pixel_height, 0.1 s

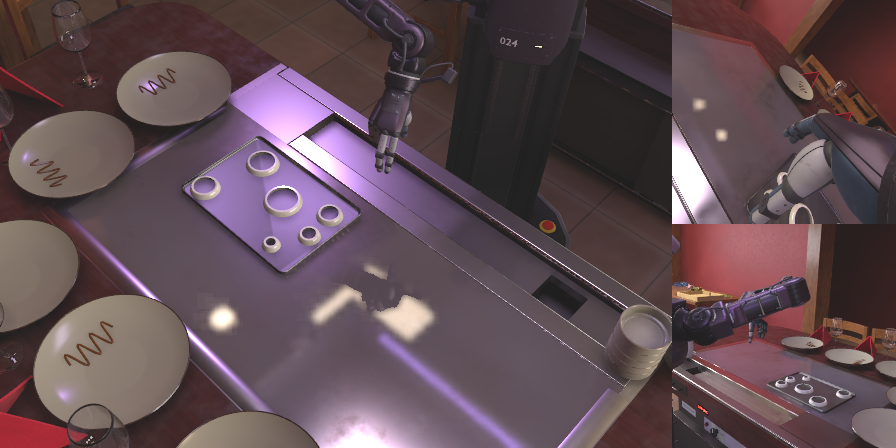R 106 1020 1036, 0 100 0, -42 0 -91, 81, tips 13 -11 103, 20 89 104, 5 90 105, -9 34 55, -18 32 50. Base. Camera 1233, 0 77 64, 100 0 0

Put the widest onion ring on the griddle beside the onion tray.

R362155184500506501500t500500500i500500500m500500500r500500500l500500500 B500500500
